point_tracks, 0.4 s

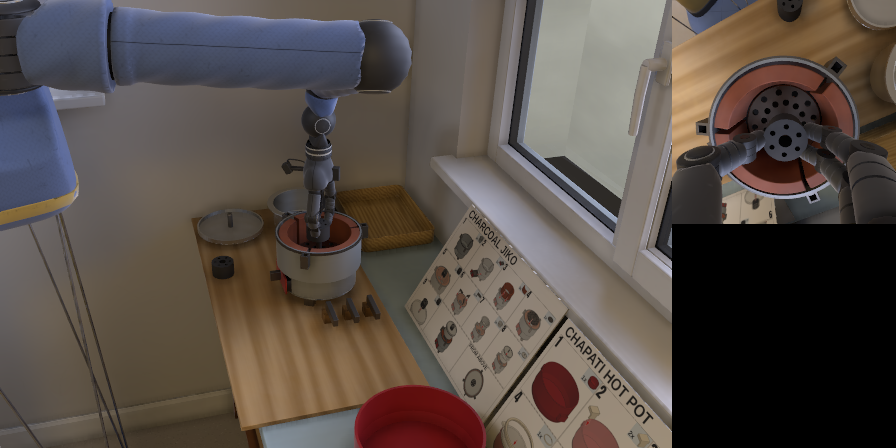R -41 -1 1802, -1 87 50, 22 -48 85, 43, tips 0 -33 176, 15 33 178, -15 30 178. Camera 1847, 1 -87 -50
0: (317.6, 177.3, 1.743)
1: (314.5, 228.8, 1.776)
2: (320.8, 216.2, 1.829)
3: (0.000, -0.033, 0.176)
4: (0.015, 0.033, 0.178)
5: (-0.015, 0.030, 0.178)

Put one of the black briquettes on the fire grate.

0: (318.6, 181.3, 1.746)
1: (315.7, 230.9, 1.787)
2: (321.1, 221.1, 1.827)
3: (0.000, -0.008, 0.168)
4: (0.015, 0.012, 0.172)
5: (-0.015, 0.011, 0.172)
